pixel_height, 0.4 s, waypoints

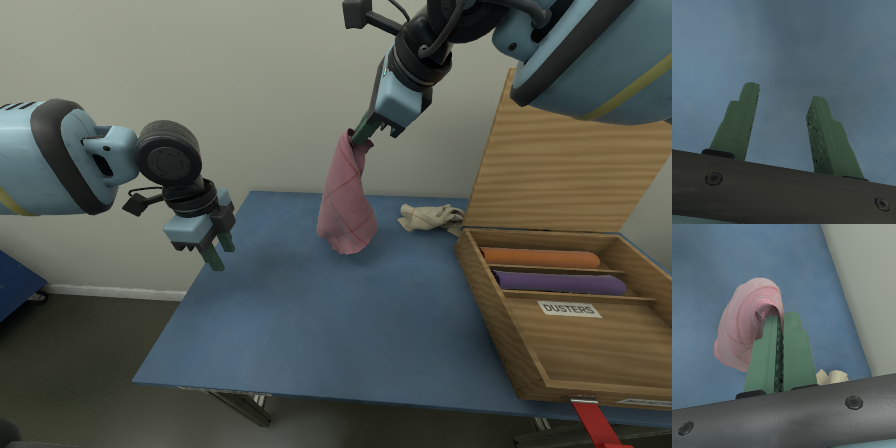R 41 139 377, -39 80 47, 21 -42 89, 2. L -221 338 284, 0 100 -1, 9 1 100, 37. Base. Head 5 42. Camera 449, 0 67 74, 100 0 0

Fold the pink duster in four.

R330105341513500510498 L218255108500500500500 E500500
